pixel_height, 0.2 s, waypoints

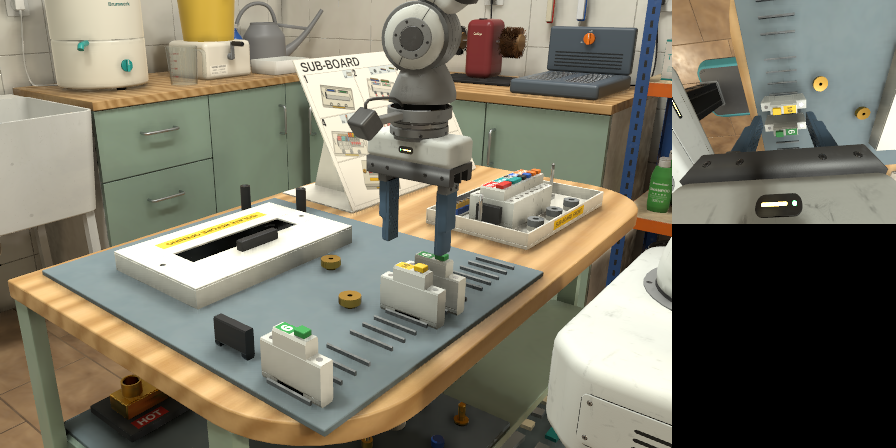R 90 261 688, 0 100 0, -75 0 66, 62. Base. Camera 373, 0 34 94, 100 1 0

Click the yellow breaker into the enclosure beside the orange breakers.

R413237110499500500500 B499500501
